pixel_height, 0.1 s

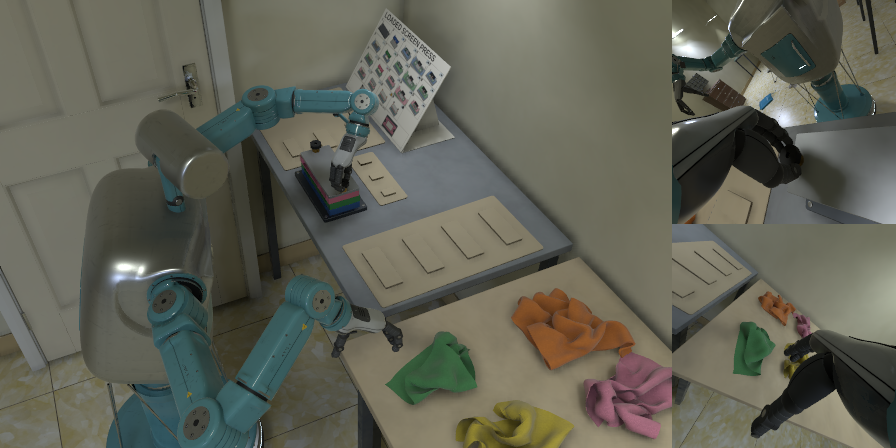R 33 1124 855, 0 100 0, 98 0 20, 96, tips 15 -12 123, 21 106 124, 4 106 125. L -8 1208 1475, 0 100 -1, 45 1 89, 27, tips 15 -26 124, 24 -68 125, 6 -68 125. Base. Camera 1318, -2 68 73, 100 2 0

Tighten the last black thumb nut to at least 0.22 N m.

R364346194 L342181110501491500501t500500500i500499500m500499500 B500500500
